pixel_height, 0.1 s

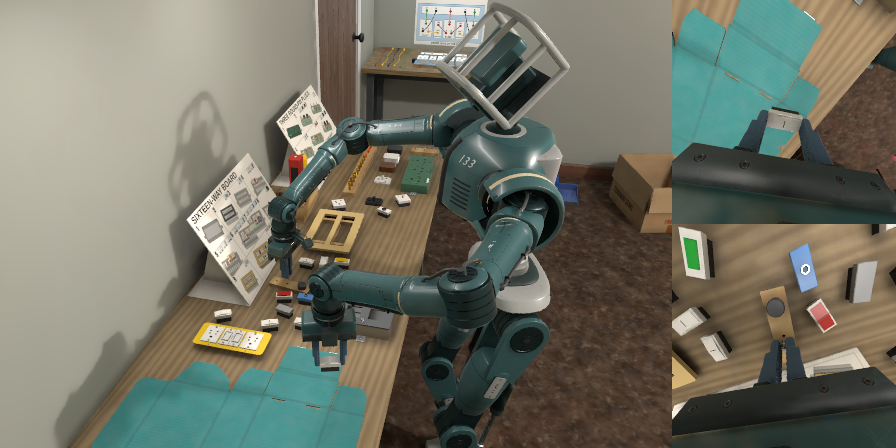R -157 992 1331, 0 100 0, -41 0 -91, 8. L -27 907 905, 0 100 0, 100 0 5, 44. Base. Camera 1047, -1 53 85, 100 2 0

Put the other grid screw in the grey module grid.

R292263083500505500492 L329357140500500500486
